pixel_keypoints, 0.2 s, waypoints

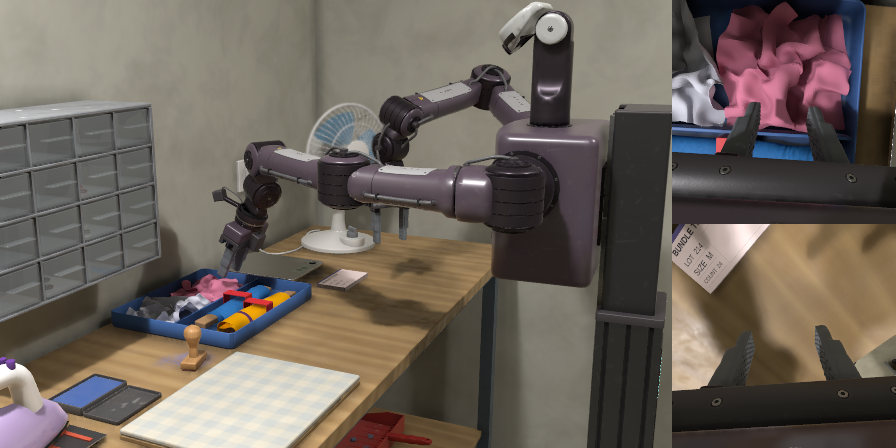R 124 28 1791, 1 97 24, 91 -11 40, 57. L -237 98 1733, -38 83 41, 45 -22 87, 43. Base. Camera 1405, -1 -97 -24

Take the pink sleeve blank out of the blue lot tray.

R553440500 L412502501402563501386574501 B500500500
